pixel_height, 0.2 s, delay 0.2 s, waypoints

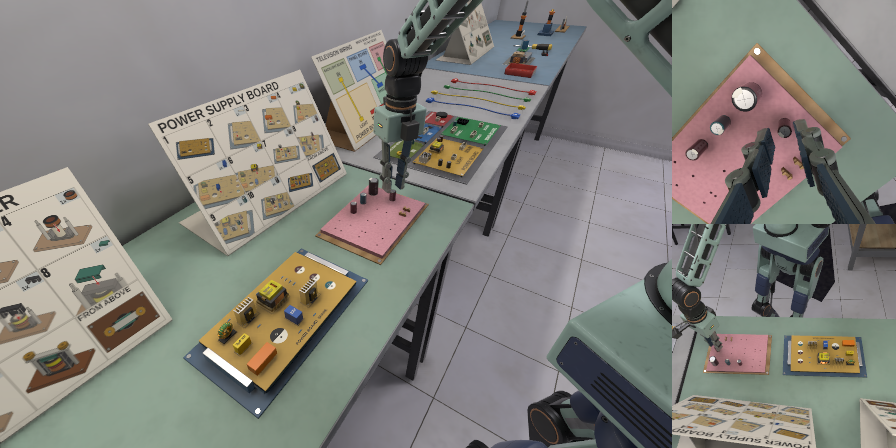R 125 460 725, -1 100 0, 90 1 43, 25. Base. Camera 528, -2 63 78, 100 3 0

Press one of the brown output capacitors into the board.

R392187048500501499500 B500501500
